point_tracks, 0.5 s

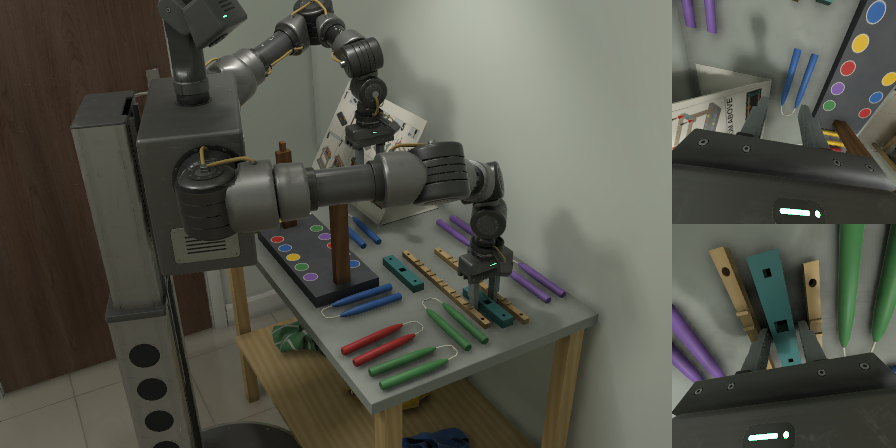R 320 166 1514, 5 87 49, -89 26 -38, 39. L 86 -137 1739, 5 87 49, -89 25 -37, 42. Base. Camera 904, -4 -87 -48
0: (485.3, 252.5, 1.455)
1: (492.9, 295.3, 1.525)
2: (470.9, 303.4, 1.503)
10: (368.3, 123.0, 1.681)
11: (358.4, 171.0, 1.728)
12: (380.2, 165.4, 1.751)
base: (0.000, 0.000, 0.000)

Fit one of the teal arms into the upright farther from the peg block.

0: (490.1, 256.0, 1.443)
1: (490.4, 301.7, 1.505)
2: (482.8, 304.5, 1.498)
10: (368.3, 123.1, 1.681)
11: (358.4, 171.0, 1.728)
12: (380.2, 165.5, 1.751)
